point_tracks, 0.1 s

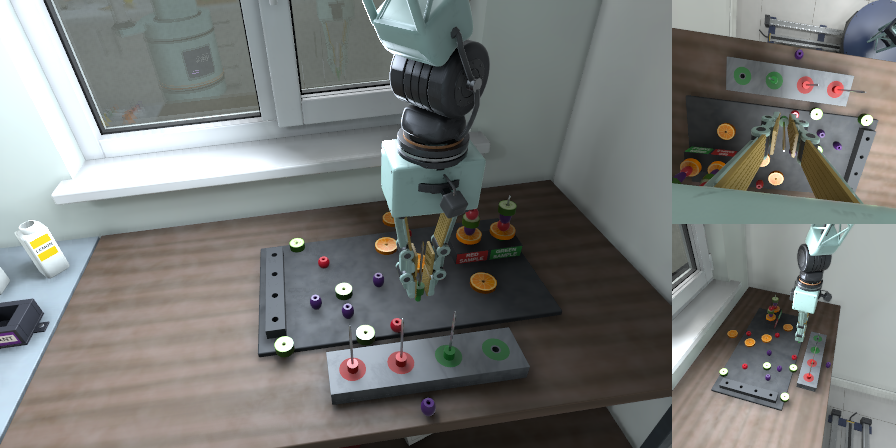R 137 92 720, 5 79 62, -99 11 -6, 17. Base. Camera 659, -7 -79 -61
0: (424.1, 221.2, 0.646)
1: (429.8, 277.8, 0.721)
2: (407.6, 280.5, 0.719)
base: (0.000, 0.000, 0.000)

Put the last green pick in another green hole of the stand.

0: (459.3, 229.8, 0.625)
1: (461.3, 287.5, 0.699)
2: (441.4, 290.1, 0.698)
